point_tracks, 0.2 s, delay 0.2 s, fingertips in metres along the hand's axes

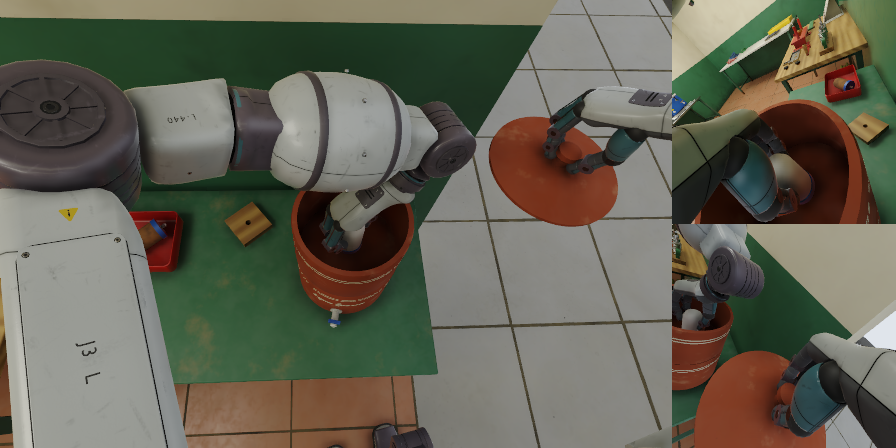R 381 -113 617, -8 37 92, -65 -72 24, 19, tips 22 37 153, 29 77 154, 6 75 154. L 29 10 717, -4 42 91, 84 -48 26, 42, tips 22 -25 153, 30 -90 155, 5 -87 154. Camera 925, 4 -42 -91
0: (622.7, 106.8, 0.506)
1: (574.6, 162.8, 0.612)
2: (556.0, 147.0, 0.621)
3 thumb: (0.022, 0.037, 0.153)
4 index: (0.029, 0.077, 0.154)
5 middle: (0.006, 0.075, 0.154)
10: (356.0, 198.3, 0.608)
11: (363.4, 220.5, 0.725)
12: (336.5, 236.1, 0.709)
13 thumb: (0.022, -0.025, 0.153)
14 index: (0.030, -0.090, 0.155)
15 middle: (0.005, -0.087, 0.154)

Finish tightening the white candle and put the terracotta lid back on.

0: (624.3, 105.7, 0.503)
1: (572.1, 159.0, 0.611)
2: (560.5, 149.2, 0.617)
3 thumb: (0.022, 0.051, 0.149)
4 index: (0.029, 0.066, 0.151)
5 middle: (0.006, 0.070, 0.152)
10: (355.7, 198.7, 0.607)
11: (360.4, 221.9, 0.723)
12: (338.5, 234.3, 0.710)
13 thumb: (0.022, -0.024, 0.153)
14 index: (0.030, -0.091, 0.155)
15 middle: (0.005, -0.088, 0.154)
